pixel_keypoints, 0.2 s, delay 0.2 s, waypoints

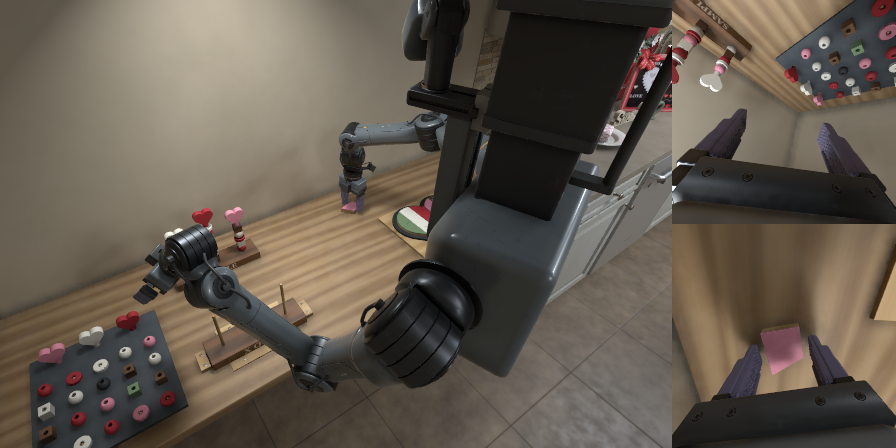R 62 -75 1460, 1 77 63, 73 43 -53, 62. L -379 115 816, -61 35 71, -35 69 -64, 94. Base. Camera 903, -1 -77 -64

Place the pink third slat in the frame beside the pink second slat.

R516429500509465496521474505 L339555499304612500338549500 B500500500
